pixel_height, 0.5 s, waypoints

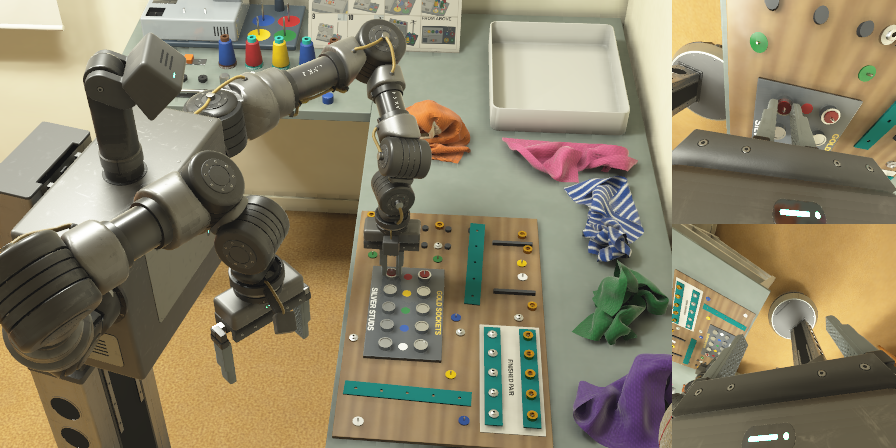R -122 996 878, 0 100 0, -77 0 -64, 110. L 74 1415 1462, 0 100 0, 99 0 -11, 19. Base. Camera 1452, -2 66 75, 100 3 0

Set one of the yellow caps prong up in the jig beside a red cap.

R265349456 L391265045500500500515 B500500500
